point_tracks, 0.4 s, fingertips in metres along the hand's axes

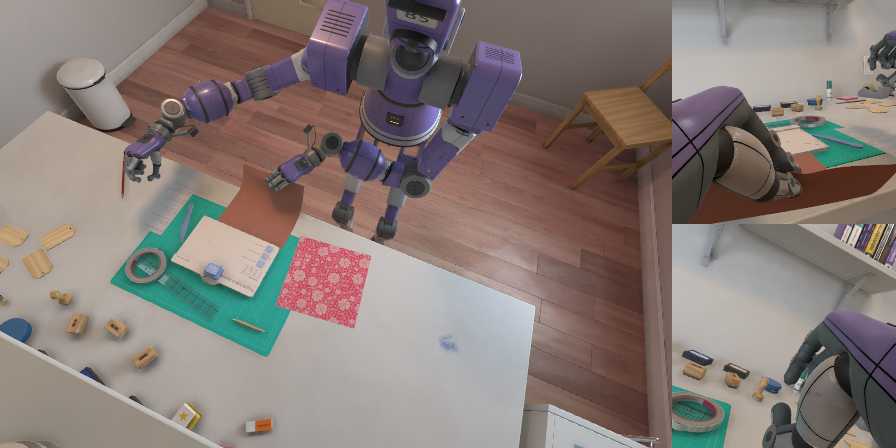R -543 -117 940, -20 94 29, -38 20 -90, 11, tips 17 28 107, 18 65 108, 6 43 75, -10 40 66. L -207 -137 1053, -76 38 53, 35 -45 82, 0, tips 14 -37 126, 22 -49 125, 4 -49 126, -13 -47 122. Camera 944, 7 -48 -88
0: (143.8, 138.6, 0.905)
1: (147.4, 181.0, 0.954)
2: (137.7, 182.0, 0.926)
3 thumb: (0.017, 0.028, 0.107)
4 index: (0.018, 0.065, 0.108)
5 middle: (0.006, 0.043, 0.075)
6 ring: (-0.010, 0.040, 0.066)
10: (295.9, 161.3, 0.989)
11: (271.2, 178.6, 1.061)
12: (267.9, 180.7, 1.044)
13 thumb: (0.014, -0.037, 0.126)
14 index: (0.022, -0.049, 0.125)
15 middle: (0.004, -0.049, 0.126)
16 ring: (-0.013, -0.047, 0.122)

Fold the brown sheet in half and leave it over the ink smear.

0: (143.9, 138.7, 0.905)
1: (147.5, 181.1, 0.954)
2: (137.7, 182.1, 0.926)
3 thumb: (0.018, 0.028, 0.107)
6 ring: (-0.010, 0.041, 0.067)
10: (286.8, 167.8, 0.936)
11: (266.3, 179.8, 1.027)
12: (262.8, 183.6, 1.014)
13 thumb: (0.016, -0.052, 0.122)
14 index: (0.020, -0.042, 0.123)
15 middle: (0.005, -0.045, 0.124)
